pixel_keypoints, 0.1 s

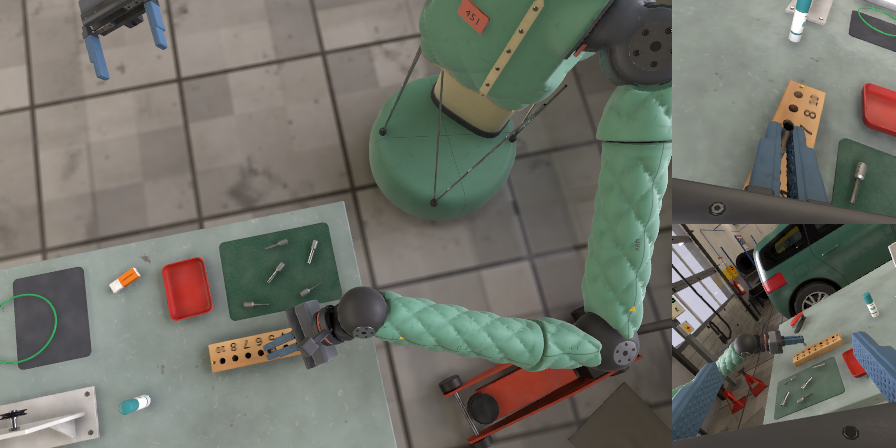R -335 -273 818, 30 94 -14, -90 33 29, 110. L -120 240 954, -80 42 43, -37 -91 20, 7. Camera 1066, 0 -21 -98

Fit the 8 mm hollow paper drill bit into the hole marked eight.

R277154500327223500265274500 L461663499411686498415702500
